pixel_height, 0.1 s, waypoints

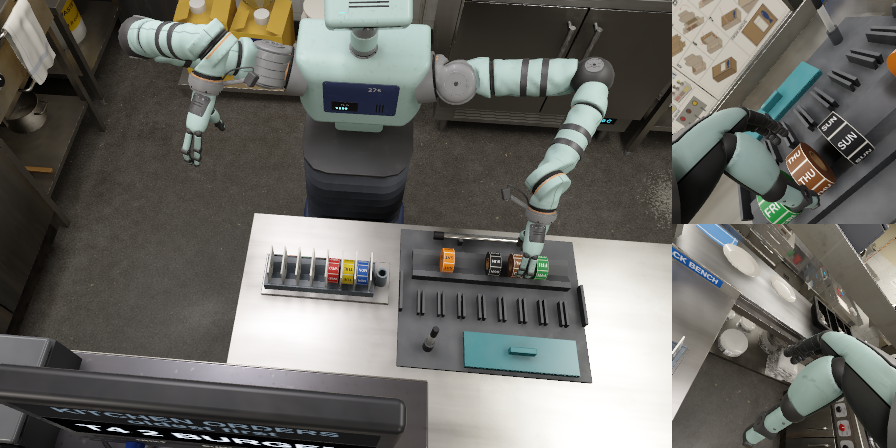R -257 886 697, 0 100 0, -45 0 -89, 81, tips 13 -10 103, 18 89 104, 3 90 105. L 438 1156 572, 0 100 1, 9 0 100, 68, tips 13 1 105, 20 -79 105, 5 -79 105. Base. Camera 1249, 0 87 50, 100 0 0

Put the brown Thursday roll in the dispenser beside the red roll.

R207143363 L517262068499499501495t500497500i500502500m500502500 B500499500
